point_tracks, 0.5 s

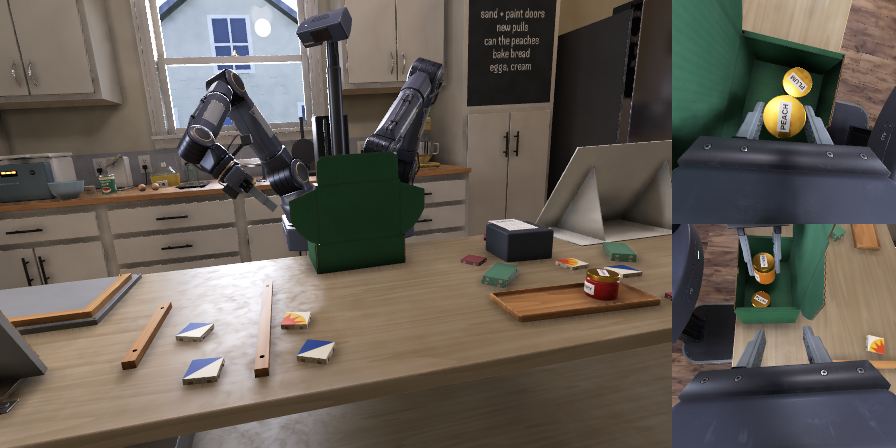R -160 -46 890, 75 63 20, 20 7 -98, 50. L 31 7 974, -38 92 5, -34 -19 92, 51. Base. Camera 1142, -6 -97 -22
0: (230.8, 172.9, 0.866)
1: (269.9, 204.3, 0.924)
2: (270.7, 204.8, 0.856)
10: (363.6, 184.3, 0.968)
11: (341.8, 223.0, 1.006)
12: (351.5, 228.1, 0.941)
base: (0.000, 0.000, 0.000)

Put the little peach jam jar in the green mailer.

0: (231.1, 172.7, 0.866)
1: (270.1, 204.2, 0.924)
2: (271.0, 204.7, 0.856)
10: (363.2, 207.3, 0.981)
11: (340.8, 244.1, 1.025)
12: (352.1, 251.8, 0.947)
